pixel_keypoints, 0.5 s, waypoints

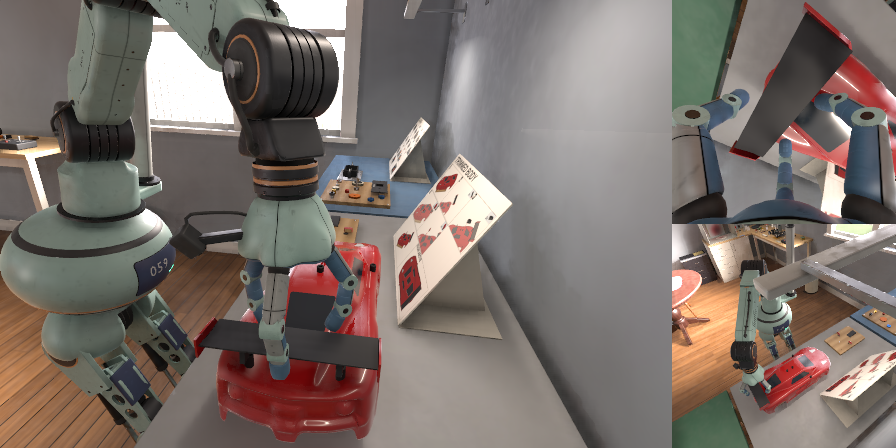R -45 113 365, 0 95 31, 12 -31 95, 79, tips 0 -52 147, 38 25 146, -38 24 146. Base. Camera 432, 4 -92 -38

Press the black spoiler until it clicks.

R445489404431734360464615455t500492500i513505500m486506501
